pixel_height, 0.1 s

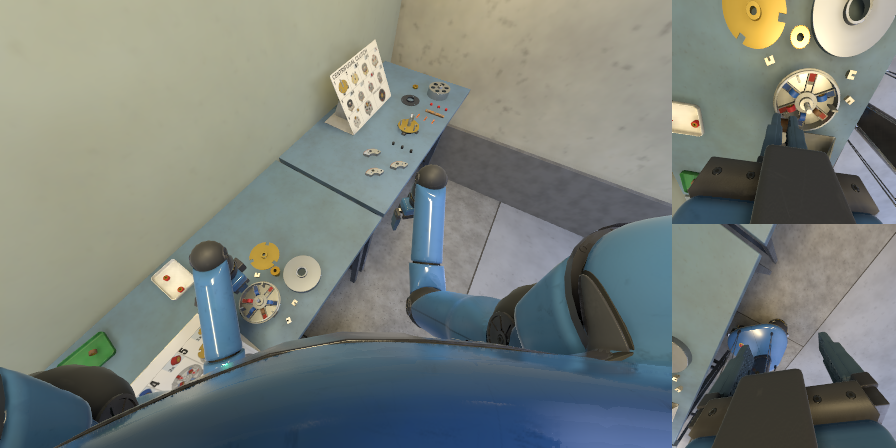R 246 716 424, 0 100 0, 99 0 17, 94. L -293 748 221, -1 100 0, 81 1 -59, 11. Base. Camera 895, 0 86 51, 100 0 0

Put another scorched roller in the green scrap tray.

R408222179 L216286174504503506489 B500500500
